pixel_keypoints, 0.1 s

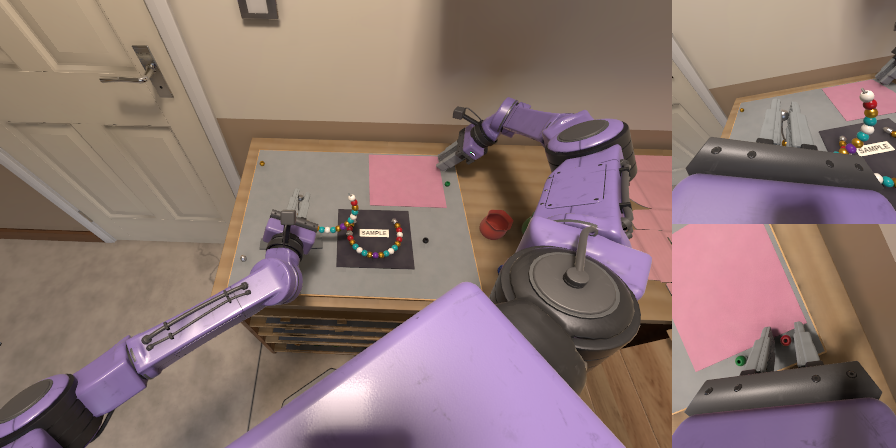R 315 -184 906, -48 33 81, 29 -81 50, 30. L -77 -56 673, 13 -75 64, 93 31 18, 13. Base. Head -32 58. Camera 1504, 0 -53 -85

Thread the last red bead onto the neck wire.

R640372502604415502606397502 L451525499468463497460458501
